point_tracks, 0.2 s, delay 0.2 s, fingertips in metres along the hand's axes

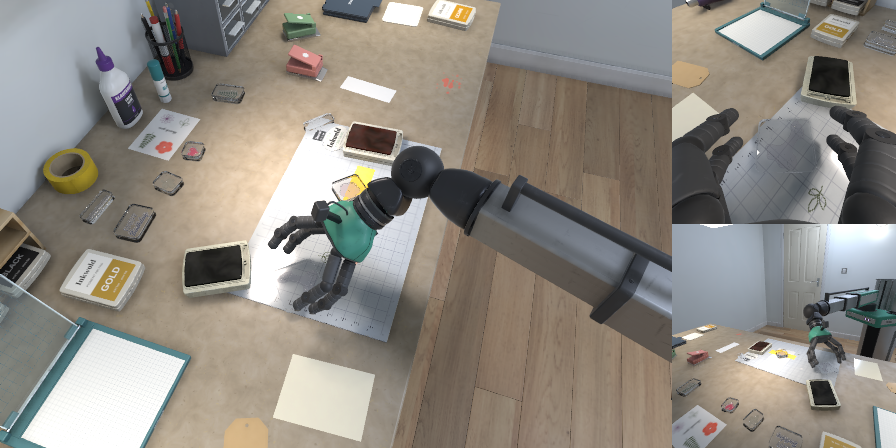R -64 78 754, -72 61 33, -39 -75 54, 99, tips 18 -57 146, 18 58 146, -18 59 147, -18 -58 146. Camera 714, 0 -58 -82
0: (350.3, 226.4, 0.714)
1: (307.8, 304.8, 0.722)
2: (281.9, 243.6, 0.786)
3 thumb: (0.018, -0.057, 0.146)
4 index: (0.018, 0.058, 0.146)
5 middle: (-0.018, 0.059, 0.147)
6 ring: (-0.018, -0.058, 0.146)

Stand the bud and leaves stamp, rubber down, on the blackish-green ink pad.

0: (345.5, 231.0, 0.720)
1: (304.2, 301.5, 0.743)
2: (284.9, 255.5, 0.791)
3 thumb: (0.018, -0.044, 0.146)
4 index: (0.018, 0.043, 0.146)
5 middle: (-0.018, 0.040, 0.147)
6 ring: (-0.018, -0.045, 0.146)
